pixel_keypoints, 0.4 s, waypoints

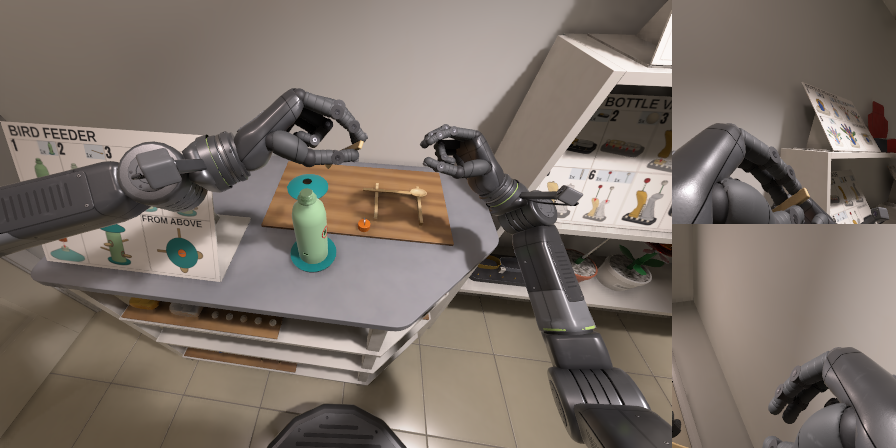R 165 -124 447, -99 0 -14, -1 -100 4, 17, tips 14 31 124, 23 63 125, 6 64 125, -10 40 66, -22 39 60. L 20 -99 325, 93 25 26, -28 95 11, 6, tips 16 -36 124, 23 -57 126, 6 -56 125, -10 -41 58, -22 -41 53. Base. Camera 507, 0 -66 -75

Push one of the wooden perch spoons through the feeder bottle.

R641395492578410491578373490t500500500i500500500m500500500r500501499l500500500 L469349582561369533561347539t500493498i500505498m500504498r500500500l500500499 B500500500
